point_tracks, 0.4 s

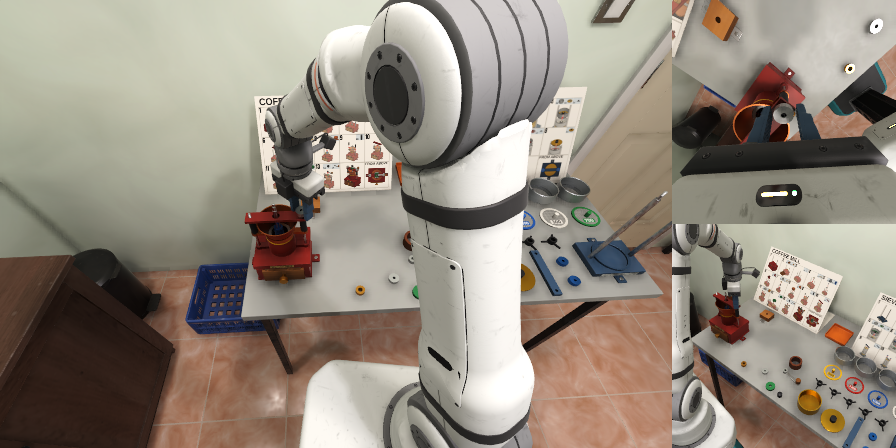R -79 -32 701, 0 63 78, 75 52 -42, 33. Base. Camera 731, 0 -63 -78
0: (295.2, 169.0, 0.608)
1: (292.5, 203.3, 0.713)
2: (308.8, 214.9, 0.690)
base: (0.000, 0.000, 0.000)

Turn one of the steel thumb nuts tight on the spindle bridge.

0: (295.3, 168.8, 0.608)
1: (288.8, 211.4, 0.697)
2: (311.6, 206.5, 0.706)
base: (0.000, 0.000, -0.001)
